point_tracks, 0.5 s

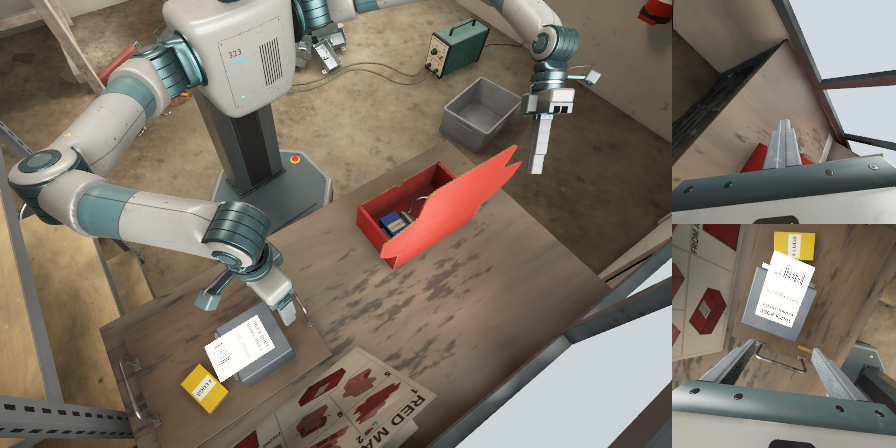R -128 144 701, 0 51 86, -72 -60 36, 102. L 453 -126 823, -2 97 24, -2 24 -97, 0. Base. Camera 811, 0 -51 -86
0: (257.1, 273.6, 0.598)
1: (290.0, 319.1, 0.680)
2: (249.0, 276.9, 0.723)
10: (542.3, 112.5, 0.794)
11: (536.1, 168.0, 0.813)
12: (531.5, 167.1, 0.832)
base: (0.000, 0.000, 0.000)

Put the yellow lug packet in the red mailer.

0: (175.1, 349.9, 0.540)
1: (224.0, 387.4, 0.623)
2: (178.4, 342.3, 0.662)
10: (542.2, 112.5, 0.793)
11: (536.1, 168.0, 0.813)
12: (531.5, 167.1, 0.832)
